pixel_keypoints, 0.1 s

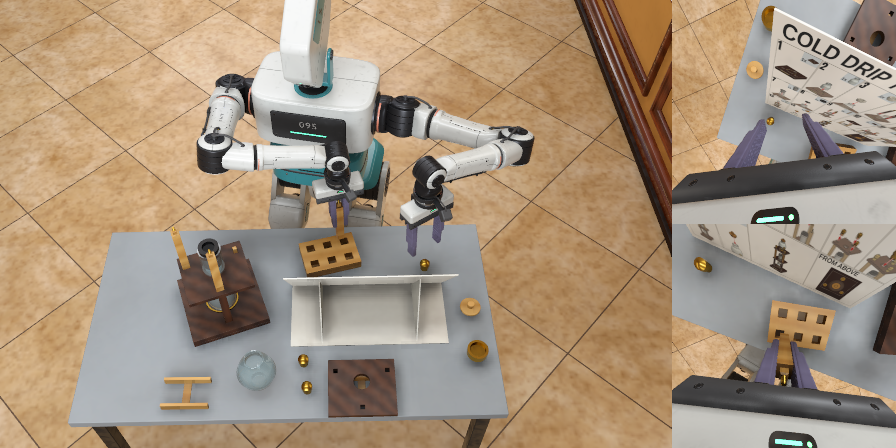R 10 -9 1941, 3 62 79, -97 22 -14, 19. L 226 50 1781, 5 65 76, -84 43 -32, 67. Base. Camera 1655, -2 -62 -79

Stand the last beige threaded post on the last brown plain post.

R489447481495488481488490482 L589482500 B500500500
